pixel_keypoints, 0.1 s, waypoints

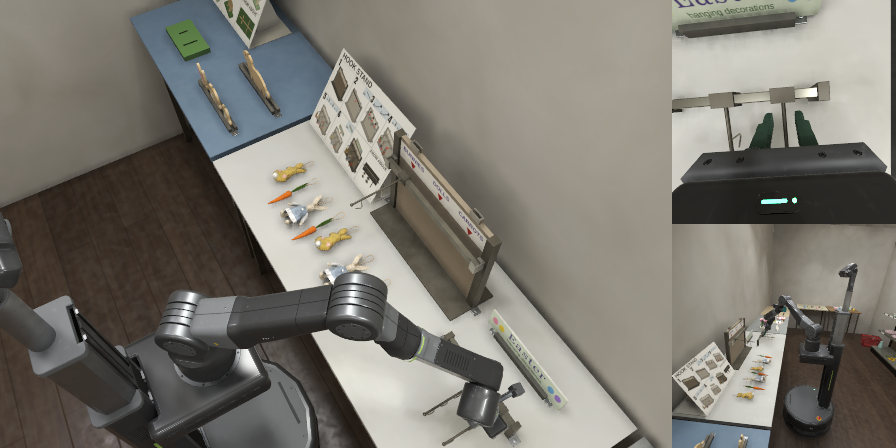R 369 460 1349, 34 38 86, 49 71 -50, 31. Base. Camera 1456, -4 -56 -83

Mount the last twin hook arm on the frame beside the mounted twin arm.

R645776503644769502657796502 B500500500
